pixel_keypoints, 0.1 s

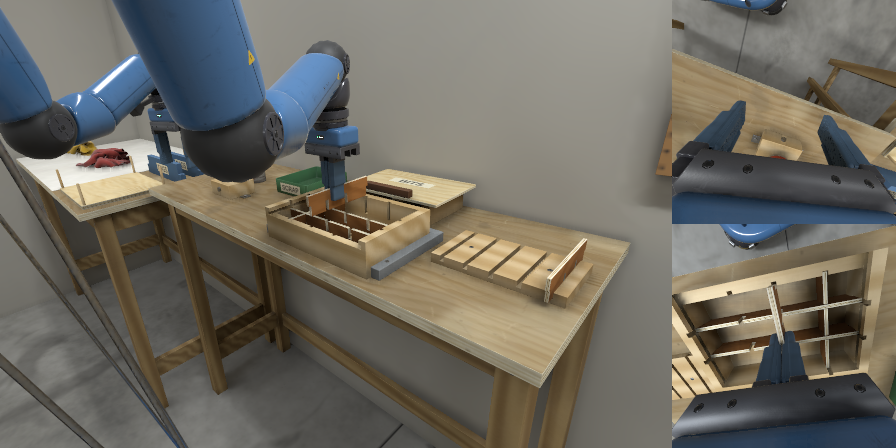R -3 -60 726, 6 92 38, -70 -24 68, 5. L -377 -153 922, 6 92 38, -83 -17 54, 94. Base. Camera 1172, -6 -92 -38

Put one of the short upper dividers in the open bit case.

R493362503501459506494456500 L332327500 B500500500
